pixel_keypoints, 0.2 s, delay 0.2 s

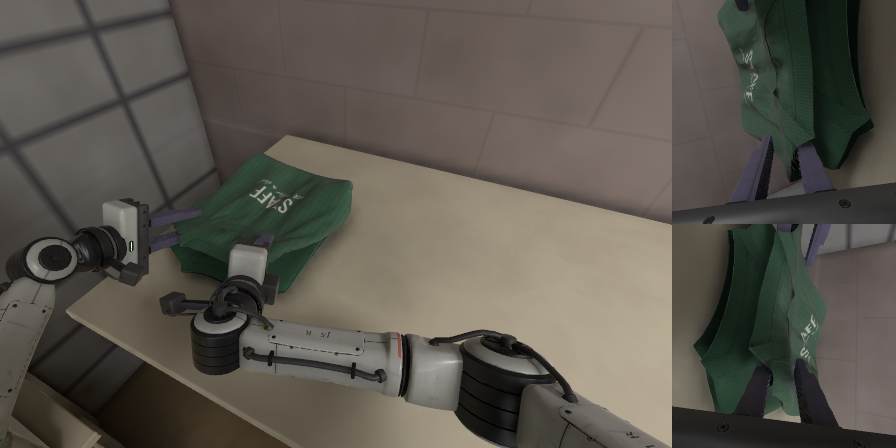R -133 45 614, -1 -33 95, 19 -93 -32, 29. L -295 -5 671, 39 -22 90, -18 93 31, 30. Base. Head 0 42. Camera 1331, 0 -74 -67

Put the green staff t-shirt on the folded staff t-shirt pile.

R411590471424568479428527482 L294523479349524485351485486 B500500500
